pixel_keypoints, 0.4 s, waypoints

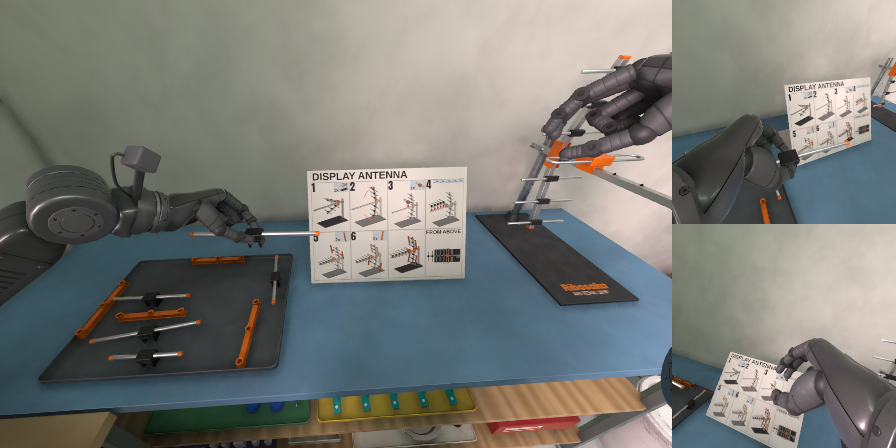R 285 -106 299, -58 39 71, -6 -89 45, 24, tips 15 28 124, 24 66 125, 6 66 125, -10 40 66, -22 39 59. L -156 14 440, 67 58 47, -3 65 -76, 8, tips 16 -31 124, 16 -63 125, 7 -45 63, -10 -43 56, -22 -42 51. Base. Head 9 29. Camera 515, -2 -81 -58

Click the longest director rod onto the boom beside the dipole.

R878240494734393493717350500t500500500m500500500r500500499l500500500 L350448500411516507414506493t502487496i502512496m500500500r500500500l500500500 B504484495 E500500
